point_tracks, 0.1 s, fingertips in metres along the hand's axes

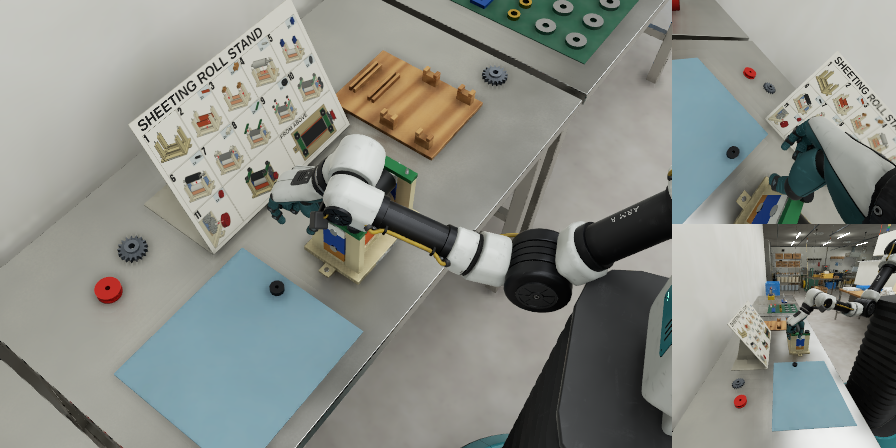R -69 -1 1327, 0 57 82, -92 -33 23, 25, tips 15 19 124, 15 75 125, 7 44 74, -10 40 66, -22 39 60. Base. Camera 1233, 0 -57 -82
0: (291.5, 179.3, 1.228)
1: (306.8, 226.6, 1.321)
2: (283.2, 218.1, 1.332)
3 thumb: (0.015, 0.019, 0.124)
4 index: (0.015, 0.075, 0.125)
5 middle: (0.007, 0.044, 0.074)
6 ring: (-0.010, 0.040, 0.066)
7 little: (-0.022, 0.039, 0.060)
base: (0.000, 0.000, 0.000)

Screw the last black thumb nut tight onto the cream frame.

0: (285.0, 190.5, 1.231)
1: (301.4, 235.7, 1.326)
2: (276.6, 229.6, 1.333)
5 middle: (0.006, 0.044, 0.074)
